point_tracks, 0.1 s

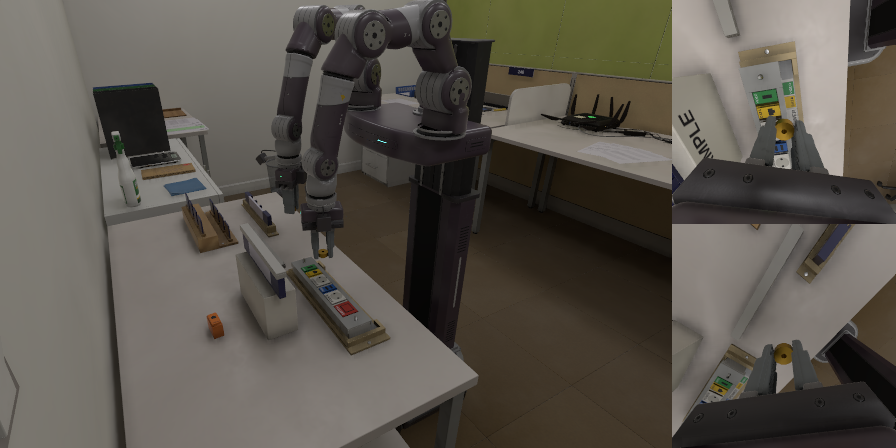R -126 -48 1159, 1 90 44, 25 -43 87, 24. L -32 67 992, 1 89 45, 99 -8 13, 24. Base. Camera 606, -2 -89 -45
0: (288.2, 165.5, 1.106)
1: (287.9, 209.1, 1.140)
2: (293.2, 203.0, 1.178)
10: (320.5, 205.6, 0.938)
11: (330.9, 249.9, 0.995)
12: (312.9, 251.4, 0.990)
base: (0.000, 0.000, 0.000)

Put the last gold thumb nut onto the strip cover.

0: (292.0, 172.6, 1.051)
1: (295.3, 217.5, 1.089)
2: (294.3, 212.3, 1.119)
10: (327.6, 210.2, 0.899)
11: (332.4, 255.8, 0.957)
12: (325.3, 258.5, 0.946)
